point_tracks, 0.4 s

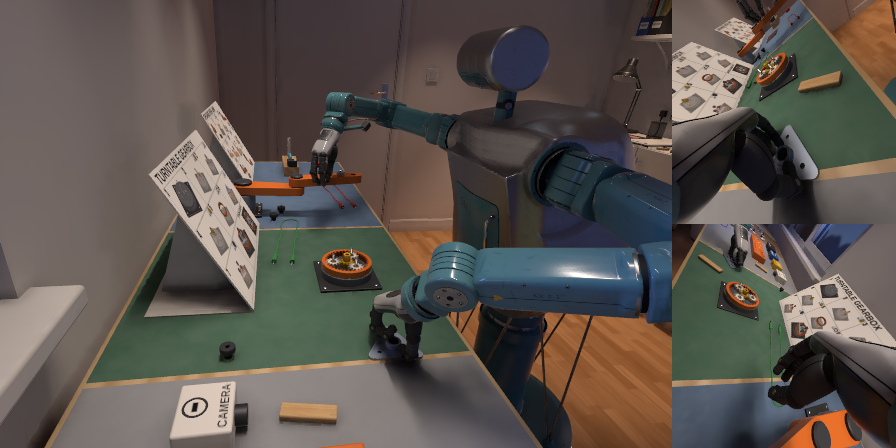R -33 -125 1097, -4 92 38, -49 31 -81, 17, tips 15 31 125, 24 62 125, 6 63 125. L 94 208 658, -4 92 39, 57 34 -75, 14, tips 17 -26 106, 17 -66 107, 6 -43 74. Base. Camera 440, 5 -92 -38
0: (324.6, 135.6, 1.051)
1: (326.4, 177.2, 1.112)
2: (319.7, 180.1, 1.082)
3: (0.015, 0.031, 0.125)
4: (0.024, 0.062, 0.125)
5: (0.006, 0.063, 0.125)
10: (398.5, 285.4, 0.611)
11: (398.0, 352.6, 0.645)
12: (384.2, 340.9, 0.670)
13: (0.017, -0.026, 0.106)
14: (0.017, -0.066, 0.107)
15: (0.006, -0.043, 0.074)
base: (0.000, 0.000, 0.000)

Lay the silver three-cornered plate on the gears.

0: (324.5, 135.5, 1.051)
1: (326.4, 177.1, 1.112)
2: (319.6, 180.1, 1.082)
3: (0.015, 0.030, 0.125)
10: (399.3, 283.4, 0.610)
11: (396.0, 348.5, 0.648)
12: (387.8, 341.7, 0.663)
13: (0.018, -0.033, 0.104)
14: (0.018, -0.059, 0.105)
15: (0.006, -0.044, 0.068)
